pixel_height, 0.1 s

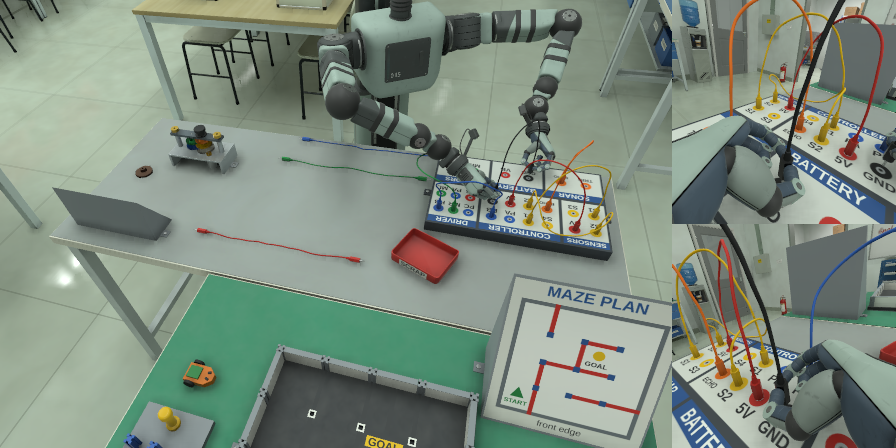R 392 853 902, 84 54 -5, -2 -6 -100, 2, tips 15 28 90, 15 48 91, 6 38 53, -8 36 47. L 502 855 986, -60 57 -57, -68 1 73, 3, tips 14 -27 90, 17 -48 91, 5 -38 53, -9 -37 46. Base. Camera 925, -4 73 69, 100 5 0

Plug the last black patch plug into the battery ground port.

R496193063499500501498t501507497i501494497m500500500r500500500 L529171062505499501498t500494498i501506496m500500500r500500500 B500500500
